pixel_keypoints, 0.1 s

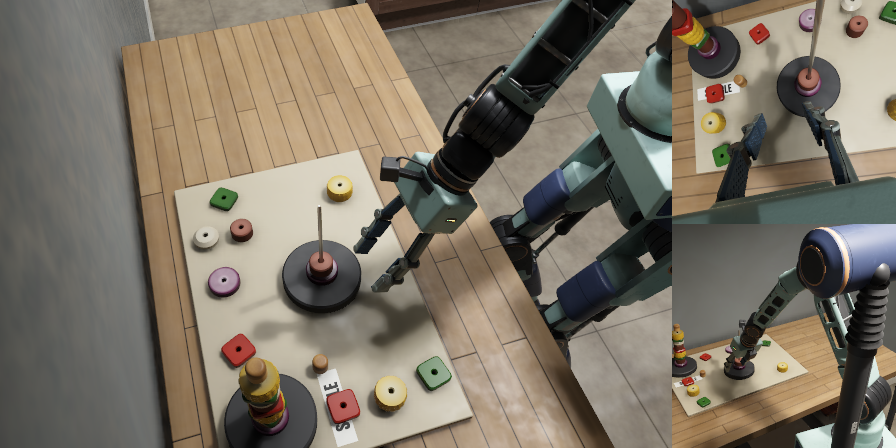R 60 57 858, -47 64 60, -35 -76 54, 60. Base. Camera 844, 0 -58 -82

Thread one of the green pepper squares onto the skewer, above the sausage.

R616502469581617470555551470 B500500500
